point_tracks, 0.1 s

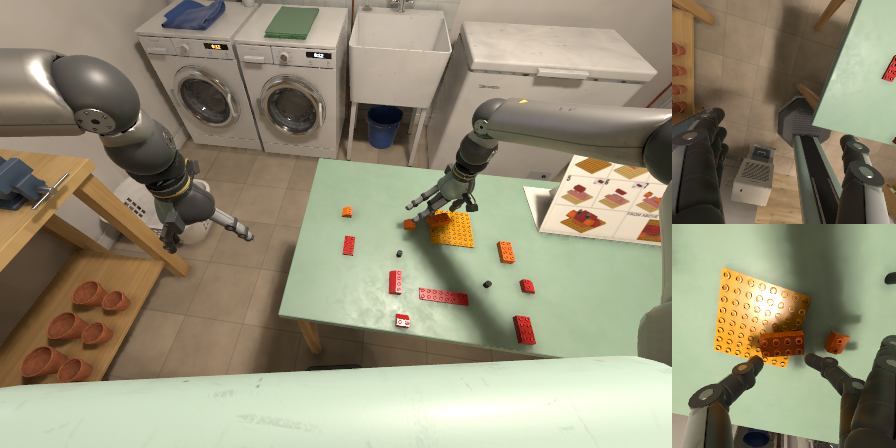R 320 -44 795, -1 55 83, -97 19 -13, 47, tips 0 -33 145, 23 103 129, 0 31 147, -23 103 129. L -258 26 547, 0 56 83, 100 -4 2, 126, tips 0 76 145, 23 -74 147, 0 -74 147, -23 -74 147. Base. Camera 1528, 0 -56 -83
0: (457.8, 180.8, 0.695)
1: (452.3, 206.4, 0.800)
2: (431.8, 210.5, 0.791)
3: (0.000, -0.033, 0.145)
4: (0.023, 0.103, 0.129)
5: (0.000, 0.031, 0.147)
6: (-0.023, 0.103, 0.129)
10: (181.4, 198.6, 0.447)
11: (245.2, 234.5, 0.548)
12: (173.2, 237.1, 0.545)
13: (0.000, 0.076, 0.145)
14: (0.023, -0.074, 0.147)
15: (0.000, -0.074, 0.147)
16: (-0.023, -0.074, 0.147)
base: (0.000, 0.000, 0.000)

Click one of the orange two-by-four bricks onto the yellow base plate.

0: (455.3, 185.3, 0.708)
1: (450.5, 209.7, 0.812)
2: (430.3, 213.9, 0.804)
5: (0.000, 0.032, 0.147)
10: (181.5, 198.5, 0.447)
11: (245.3, 234.4, 0.549)
12: (173.4, 237.1, 0.545)
